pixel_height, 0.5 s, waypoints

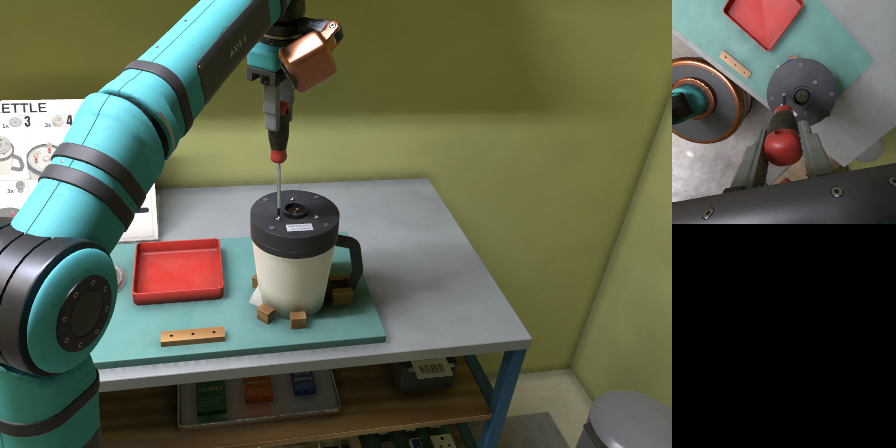R -60 410 925, 1 100 0, 42 -1 91, 31. Base. Camera 811, 4 54 84, 100 -7 0

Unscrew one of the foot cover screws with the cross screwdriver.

R278122392500595501491 B500500500
